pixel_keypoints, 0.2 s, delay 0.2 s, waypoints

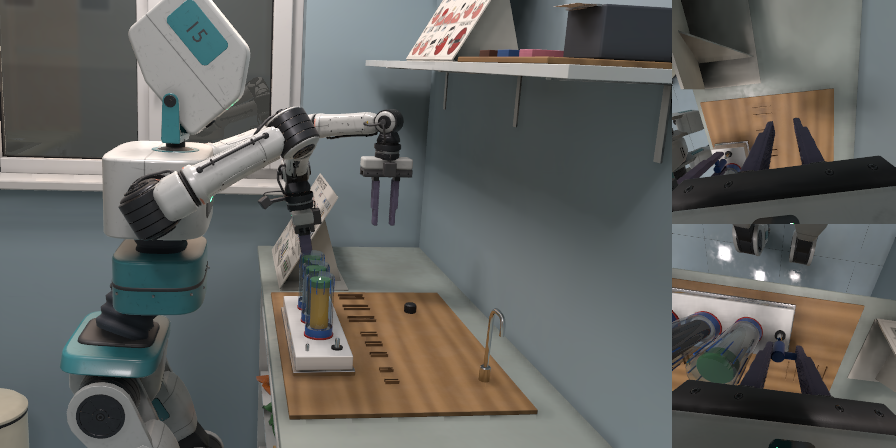R -64 121 1789, 12 96 23, -12 -22 97, 40. L 124 -9 1923, -4 97 22, 98 0 18, 35. Base. Camera 619, 5 -98 -22

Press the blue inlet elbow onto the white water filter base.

R465505500472580503471571497 L549426500556493500536493500 B499500500
